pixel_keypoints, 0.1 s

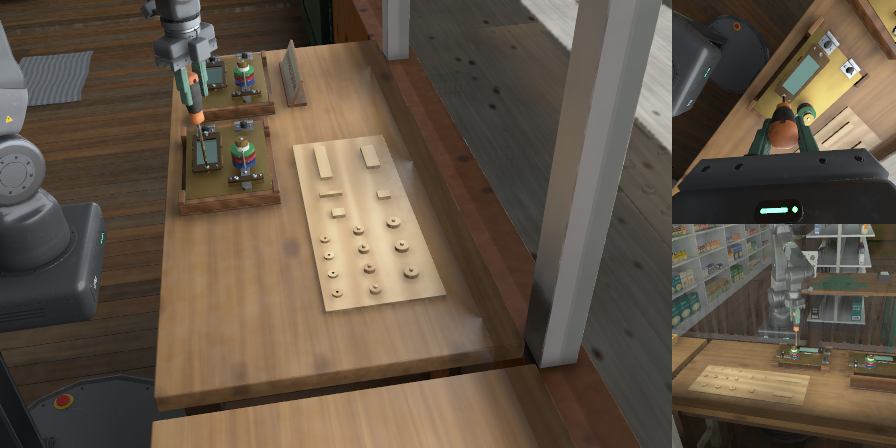R -265 -244 1344, 5 79 61, 57 -52 63, 31. Base. Camera 815, -4 -79 -61

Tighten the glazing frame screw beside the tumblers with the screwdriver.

R347218502353311511363306492
